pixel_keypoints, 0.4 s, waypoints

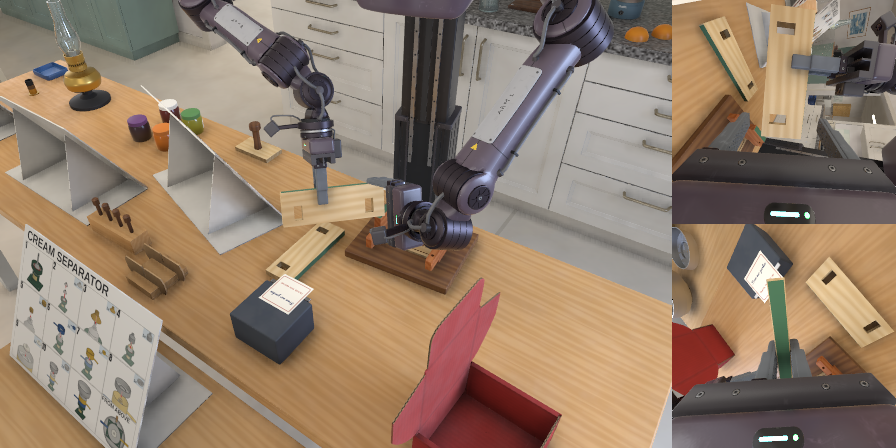R -29 -54 1076, 7 97 25, -20 -23 95, 16. L 77 -34 1038, -48 -20 86, -8 -96 -27, 90. Base. Camera 1666, -4 -76 -65

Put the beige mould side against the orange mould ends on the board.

R480369499485459507484457493 L575489500537430500540513500 B481469623
